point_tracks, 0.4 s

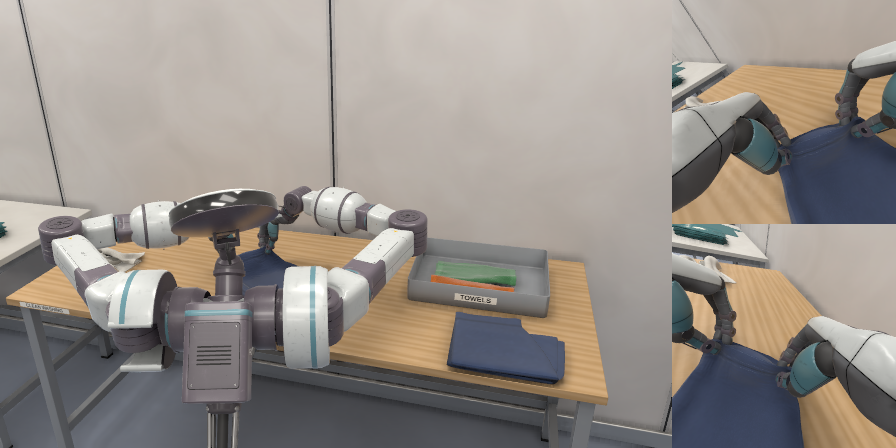R -251 90 2127, -21 95 25, -55 -32 77, 4, tips 22 48 152, 30 71 153, 6 74 154. L -371 118 2063, 25 82 52, 54 33 -77, 5, tips 21 -47 152, 29 -71 154, 6 -75 154. Base. Camera 1799, -2 -92 -40
0: (271.9, 216.5, 2.097)
1: (267.4, 249.0, 2.118)
2: (264.5, 246.7, 2.136)
3: (0.022, 0.048, 0.152)
4: (0.030, 0.071, 0.153)
5: (0.006, 0.074, 0.154)
10: (217.9, 228.9, 2.001)
11: (231.4, 257.8, 2.054)
12: (228.4, 255.1, 2.073)
13: (0.021, -0.047, 0.152)
14: (0.029, -0.071, 0.154)
15: (0.006, -0.075, 0.154)
base: (0.000, 0.000, 0.000)

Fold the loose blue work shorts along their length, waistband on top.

0: (271.8, 216.9, 2.099)
1: (267.1, 249.2, 2.121)
2: (264.6, 247.2, 2.137)
3: (0.022, 0.051, 0.151)
4: (0.030, 0.070, 0.153)
5: (0.006, 0.073, 0.154)
10: (217.9, 229.3, 2.002)
11: (231.1, 257.9, 2.057)
12: (228.8, 255.8, 2.073)
13: (0.022, -0.049, 0.151)
14: (0.029, -0.069, 0.153)
15: (0.006, -0.074, 0.154)
